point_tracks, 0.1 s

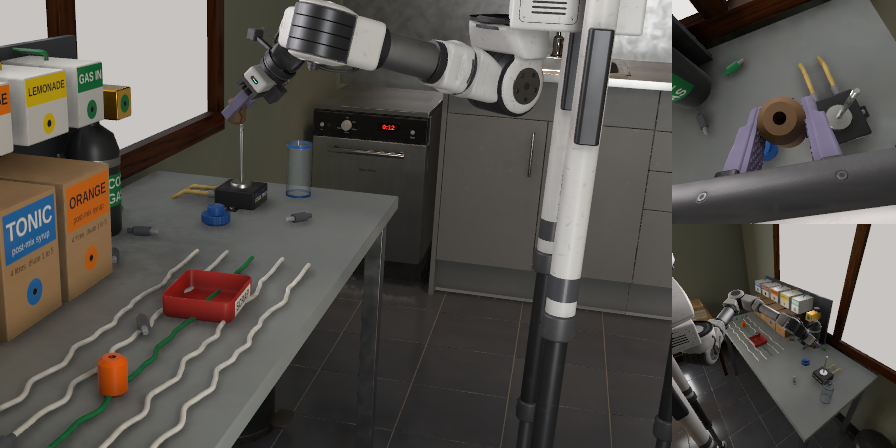R -204 -226 1783, -67 57 48, 40 -27 88, 33. Base. Camera 547, 4 -95 -30
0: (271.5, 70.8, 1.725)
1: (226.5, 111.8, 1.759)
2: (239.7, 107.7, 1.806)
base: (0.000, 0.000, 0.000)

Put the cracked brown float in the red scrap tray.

0: (271.7, 81.9, 1.684)
1: (225.0, 124.9, 1.706)
2: (233.5, 120.4, 1.750)
